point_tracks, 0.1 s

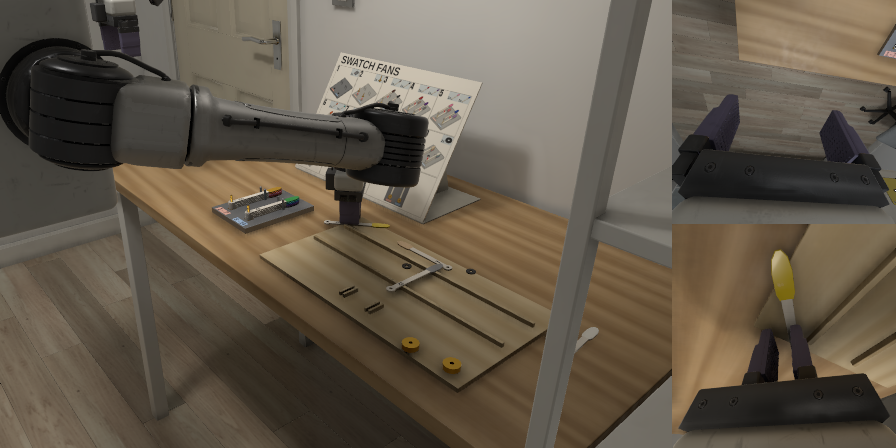R 28 -18 1207, -1 90 44, -13 44 -89, 18. L -462 -380 1305, 0 90 44, 63 35 -70, 94. Base. Camera 538, 0 -90 -44
0: (350.4, 157.0, 1.154)
1: (350.3, 210.0, 1.224)
2: (348.2, 218.0, 1.190)
10: (111.8, -13.0, 1.252)
11: (130.9, 50.4, 1.265)
12: (110.9, 42.9, 1.345)
base: (0.000, 0.000, 0.000)

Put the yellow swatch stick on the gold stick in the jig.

0: (350.4, 158.3, 1.155)
1: (350.4, 211.2, 1.225)
2: (348.2, 219.2, 1.191)
10: (111.8, -13.0, 1.252)
11: (130.9, 50.5, 1.265)
12: (110.9, 43.0, 1.345)
